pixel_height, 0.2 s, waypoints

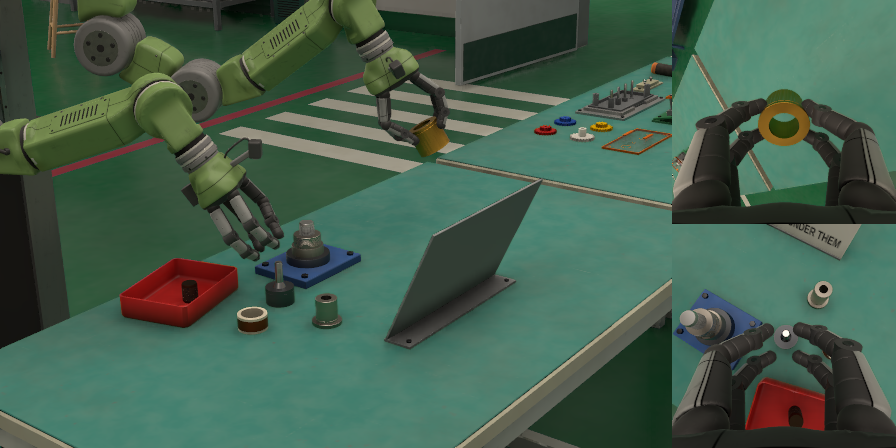R -126 604 1544, 56 83 -7, -13 0 -99, 21, tips 18 -18 146, 18 18 147, -18 17 146, -18 -18 146. L 133 524 1842, 49 87 -8, -86 47 -21, 36, tips 19 26 145, 18 -26 146, -18 -26 146, -18 26 146. Base. Camera 700, -1 35 94, 100 3 0

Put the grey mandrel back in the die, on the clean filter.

R263241096500501499501t500499500i500501500m500501500r500499500 L423128177500500500485t498469486i510545475m509545474r509455474 B500500500
